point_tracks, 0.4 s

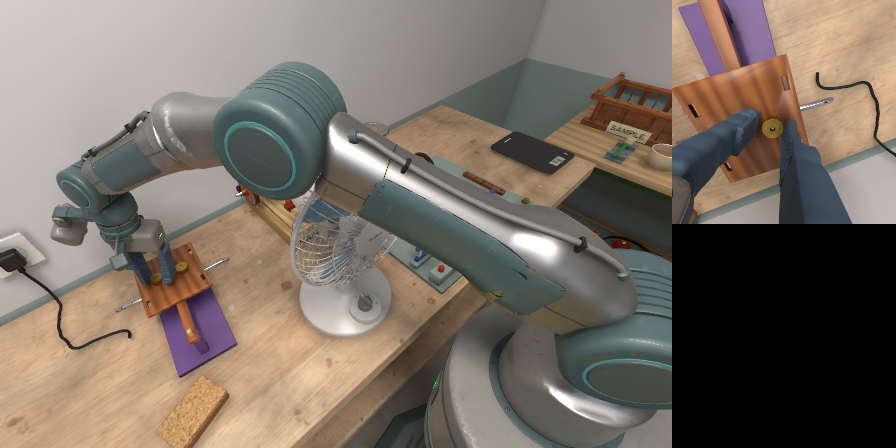R -393 109 695, -7 71 70, -100 -3 -7, 32. Base. Camera 658, -4 -71 -70
0: (126.3, 235.6, 0.611)
1: (160.2, 275.0, 0.697)
2: (134.2, 274.6, 0.693)
base: (0.000, 0.000, 0.000)

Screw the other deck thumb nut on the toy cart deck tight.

0: (128.7, 236.9, 0.617)
1: (161.7, 272.9, 0.709)
2: (137.3, 287.6, 0.677)
